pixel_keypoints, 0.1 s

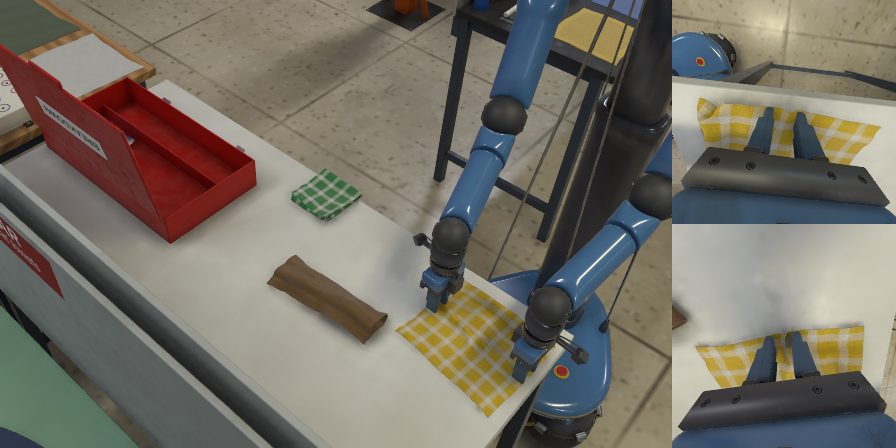R 232 178 1627, -3 69 72, 72 -49 50, 25. L 401 311 1506, -3 69 72, -72 49 -50, 30. Base. Camera 1305, 3 -69 -72

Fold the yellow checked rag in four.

R607565502594622503605608501 L699670502680727503692709501 B500500500
